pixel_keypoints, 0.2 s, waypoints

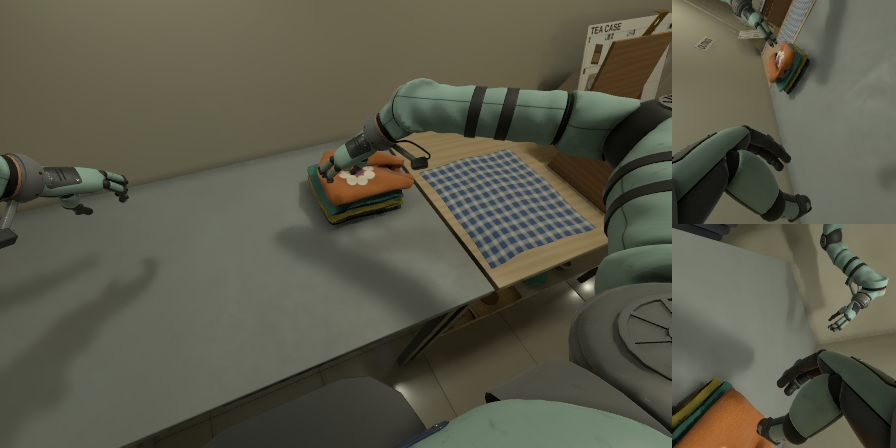R 13 -102 615, -16 24 96, -93 29 -23, 39, tips 13 14 105, 17 65 105, 3 65 105. L -409 -37 524, -26 34 90, -76 50 -41, 41, tips 13 -13 105, 18 -66 105, 3 -66 105. Base. Head -22 48. Camera 596, 3 -60 -80

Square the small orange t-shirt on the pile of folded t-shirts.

R521383501521420502492431498t500499500i500500500m500500500 L229412502249474504283452500t500500500i500501500m500499500 B500500500
